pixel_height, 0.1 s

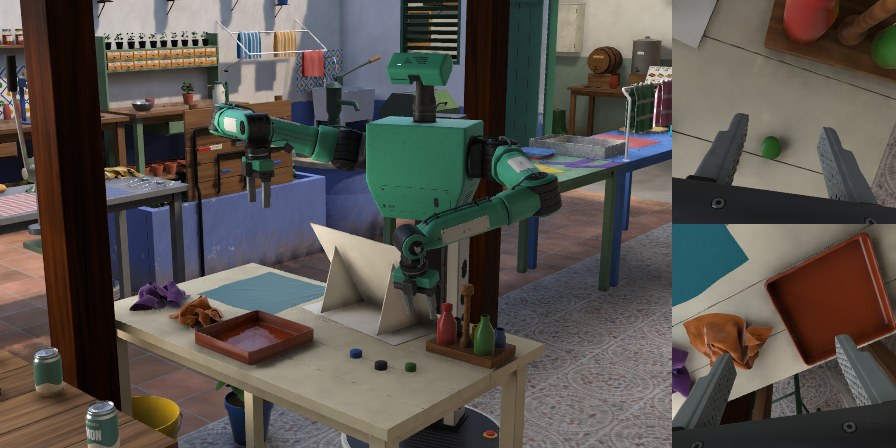R -219 511 2375, 1 100 1, 52 0 -85, 79. L 213 742 2096, 18 95 25, 82 0 -57, 55. Base. Camera 887, 0 24 97, 100 1 0

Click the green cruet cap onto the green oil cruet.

R258200377 L418316133499483501500 B500500500
